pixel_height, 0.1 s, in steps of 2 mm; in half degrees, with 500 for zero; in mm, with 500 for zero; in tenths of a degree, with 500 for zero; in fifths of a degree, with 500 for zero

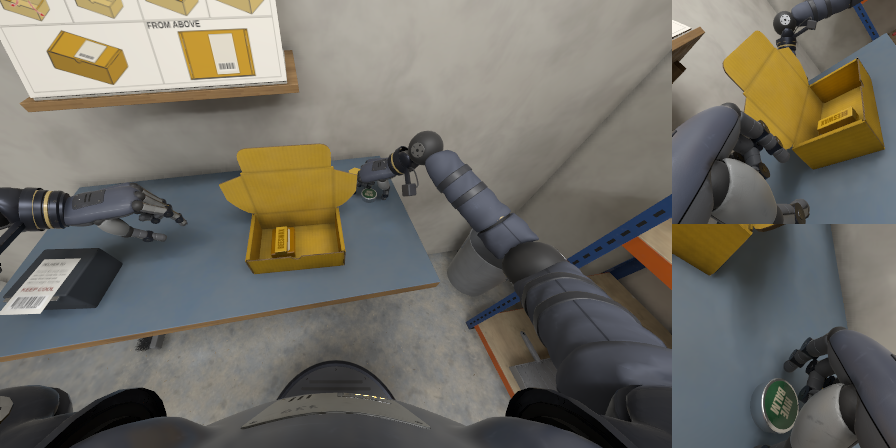R 99 487 497, 3 98 21, -97 -2 24, 51, tips 15 2 124, 15 92 126, 6 44 75, -10 40 66, -21 39 60. L -331 363 272, 37 91 19, -81 42 -40, 23, tips 15 -20 124, 15 -74 126, 6 -43 74, -10 -40 66, -22 -39 60. Base. Head 0 52. Camera 1354, 0 79 62, 100 0 0

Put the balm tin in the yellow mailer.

R368193434500500500487t500511500i500492500m500500500r500500499l500500500 L168228495500500500501t500500500i500500500m500500500r500500500l500500500 B500500500 E500500
